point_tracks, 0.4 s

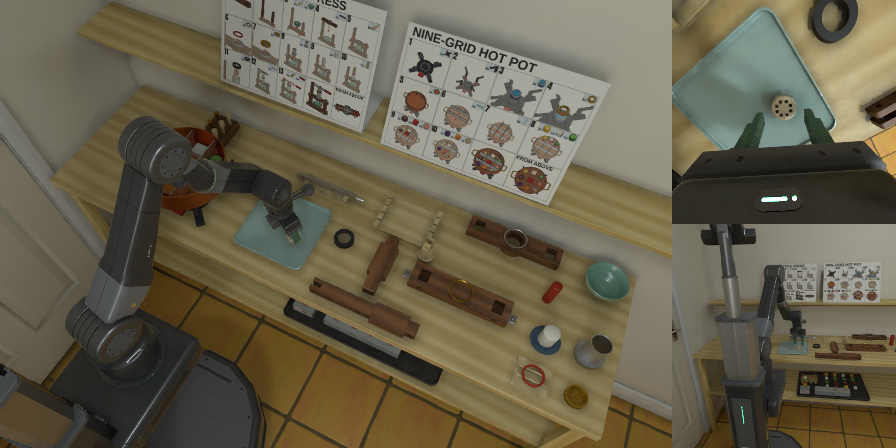R -129 19 1497, 12 46 88, 56 70 -44, 57. Base. Camera 1336, 0 -53 -85
0: (280.6, 208.9, 1.392)
1: (282.4, 220.0, 1.514)
2: (296.5, 239.3, 1.480)
base: (0.000, 0.000, 0.000)

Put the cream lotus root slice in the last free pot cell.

0: (281.8, 215.1, 1.417)
1: (283.4, 225.6, 1.539)
2: (297.0, 244.3, 1.505)
